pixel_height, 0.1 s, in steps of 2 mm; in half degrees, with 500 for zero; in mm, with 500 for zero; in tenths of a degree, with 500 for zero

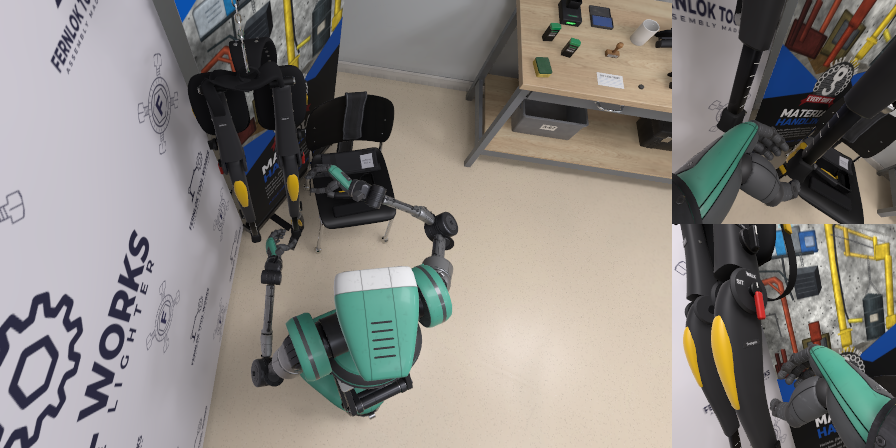R 7 1246 611, -86 50 -11, -32 -36 87, 30, tips 15 24 124, 21 69 125, 4 69 125, -13 70 122, -28 72 109. L -78 1547 519, 62 53 57, 74 -15 -66, 45, tips 15 -17 124, 21 -77 125, 4 -78 126, -12 -77 122, -28 -79 109. Base. Camera 2409, 7 93 35, 100 -7 0

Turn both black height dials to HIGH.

R311176599486502505499t500501500i500500500m500500500r500500500l500500500 L273244438500500500493t500497500i500502500m500503500r500503500l500504500
